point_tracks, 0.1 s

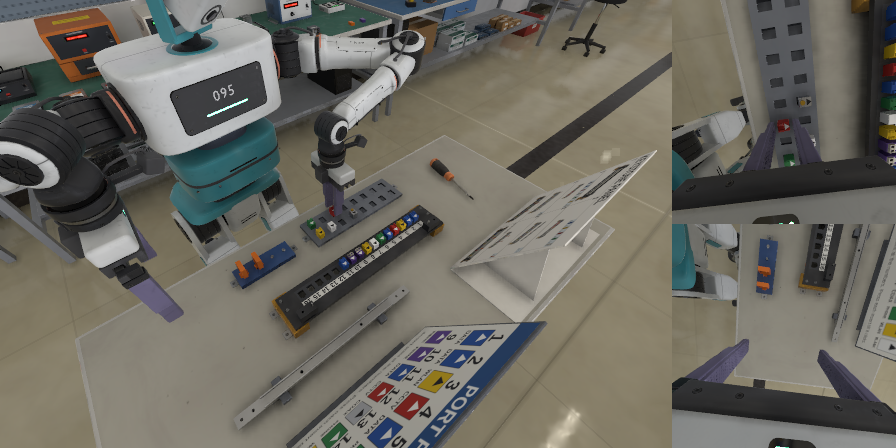R -291 94 492, 1 65 76, 61 60 -52, 128. L -7 -51 879, 2 65 76, 61 60 -52, 32. Base. Camera 679, -1 -65 -76
0: (116.0, 235.0, 0.401)
1: (144.9, 251.0, 0.530)
2: (172.6, 314.2, 0.454)
10: (331.6, 174.0, 0.787)
11: (338.1, 210.7, 0.865)
12: (327.3, 200.7, 0.892)
base: (0.000, 0.000, 0.000)

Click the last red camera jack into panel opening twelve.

0: (116.0, 235.0, 0.401)
1: (144.9, 251.0, 0.530)
2: (172.5, 314.2, 0.454)
10: (331.5, 176.9, 0.796)
11: (337.9, 213.1, 0.873)
12: (327.3, 203.0, 0.901)
